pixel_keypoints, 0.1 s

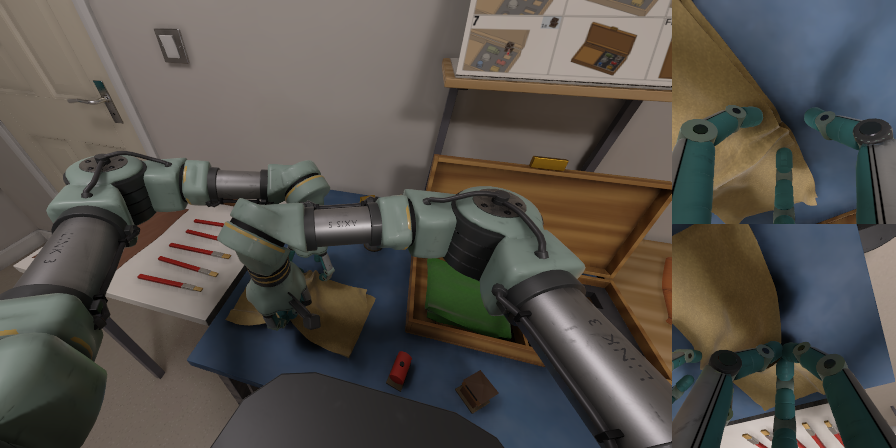R -96 172 512, 1 68 73, -97 19 -17, 0, tips 0 -10 147, 4 2 147, -6 5 146. L -54 104 642, 2 72 69, 27 -67 69, 46, tips 0 31 146, 27 -16 147, -27 -16 147. Base. Head 15 40. Camera 525, 0 -76 -65

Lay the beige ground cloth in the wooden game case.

R438584500457630502441636498t500517490i477487483m519488486 L473518516481555510473583518i500500500m500500500 B500500500
